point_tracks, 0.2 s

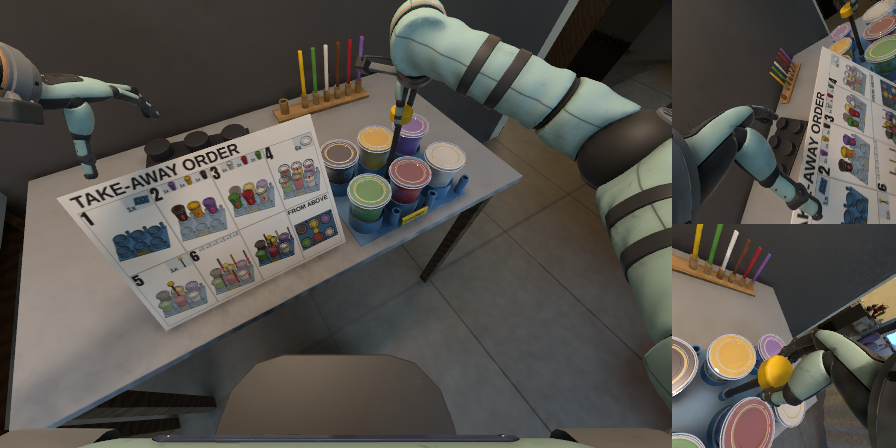R 138 -234 573, -2 56 83, 41 -75 52, 40, tips 13 10 105, 20 63 106, 5 63 105. L -294 -112 384, 0 55 83, -24 81 -54, 81, tips 13 24 95, 18 -102 96, 3 -103 97. Base. Head 0 52. Camera 583, 0 -55 -83
0: (415.8, 49.1, 0.473)
1: (396.7, 119.4, 0.557)
2: (404.8, 103.7, 0.588)
3: (0.013, 0.010, 0.105)
4: (0.020, 0.063, 0.106)
5: (0.005, 0.063, 0.105)
10: (51.8, 50.8, 0.284)
11: (100.8, 168.0, 0.357)
12: (147.6, 121.1, 0.411)
13: (0.013, 0.024, 0.095)
14: (0.018, -0.102, 0.096)
15: (0.003, -0.103, 0.097)
base: (0.000, 0.000, 0.000)
head: (0.000, 0.900)

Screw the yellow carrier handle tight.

0: (414.7, 49.7, 0.473)
1: (392.7, 115.9, 0.564)
2: (407.9, 107.7, 0.581)
3: (0.013, 0.023, 0.103)
4: (0.019, 0.054, 0.104)
5: (0.005, 0.054, 0.103)
10: (51.1, 50.8, 0.284)
11: (100.4, 168.1, 0.357)
12: (147.3, 121.1, 0.411)
